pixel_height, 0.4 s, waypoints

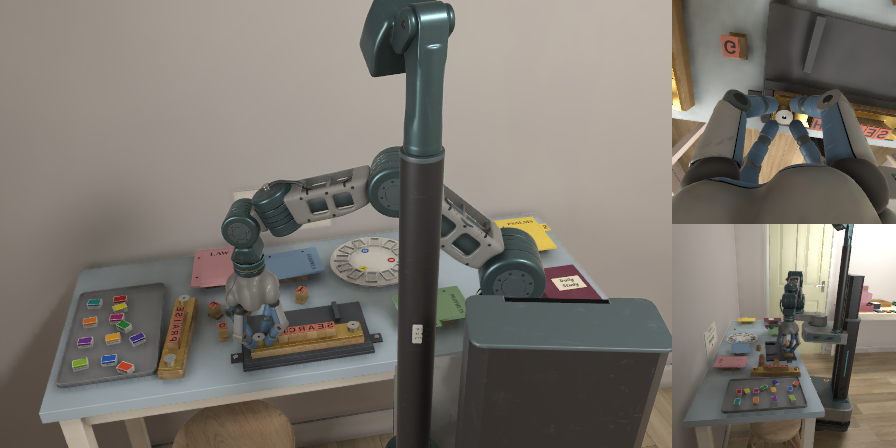R -191 865 1014, 0 100 0, 90 0 -43, 29, tips 0 -24 158, 24 0 157, 0 24 158, -24 0 157. Base. Camera 920, -2 52 86, 100 4 0

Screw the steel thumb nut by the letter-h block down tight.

R257333055500517500490t500505500i496500500m500495500r504500500 B500500500
